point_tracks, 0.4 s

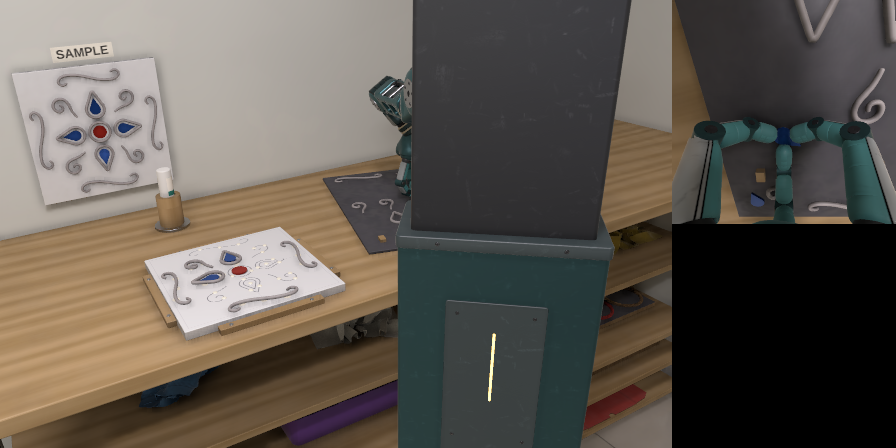R 190 -71 1437, 4 91 41, -96 -8 28, 17, tips 0 -18 136, 14 8 137, -14 8 136. Base. Camera 538, -4 -91 -41
0: (416.7, 143.4, 1.388)
1: (423.8, 193.4, 1.432)
2: (408.2, 192.3, 1.442)
3: (0.000, -0.018, 0.136)
4: (0.014, 0.008, 0.137)
5: (-0.014, 0.008, 0.136)
base: (0.000, 0.000, 0.000)

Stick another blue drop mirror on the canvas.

0: (407.2, 133.8, 1.359)
1: (411.7, 184.5, 1.407)
2: (402.2, 184.5, 1.409)
3: (0.000, -0.015, 0.135)
4: (0.010, 0.006, 0.133)
5: (-0.010, 0.006, 0.133)
